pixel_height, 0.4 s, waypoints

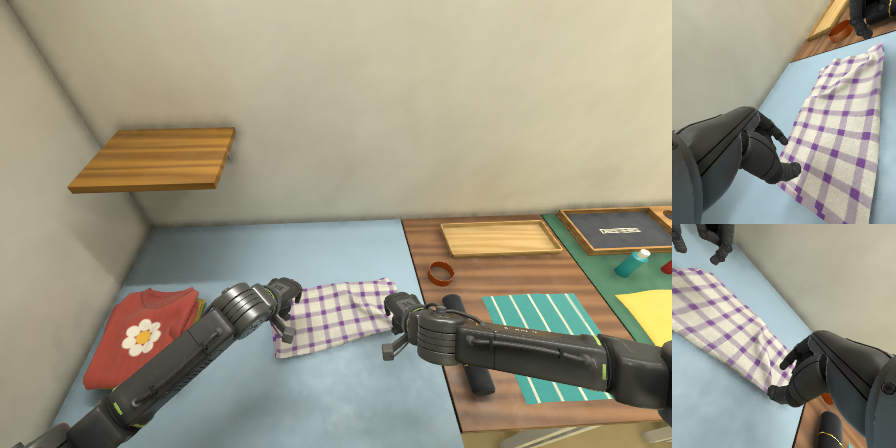R 122 624 308, -2 100 9, -24 -10 97, 15, tips 13 20 104, 13 59 105, 5 37 63, -9 34 55, -18 33 50. L -98 620 337, 2 100 8, -41 8 -91, 17, tips 13 -19 104, 13 -60 105, 5 -36 62, -9 -33 56, -18 -33 50. Base. Camera 706, 0 72 70, 100 0 0

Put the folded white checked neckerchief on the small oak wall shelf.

R368323078495501499499t500501500i500499500m500500499r500500500l500500500 L309289083495558503501t500500500i500501500m500500500r500500500l500500500 B500500500
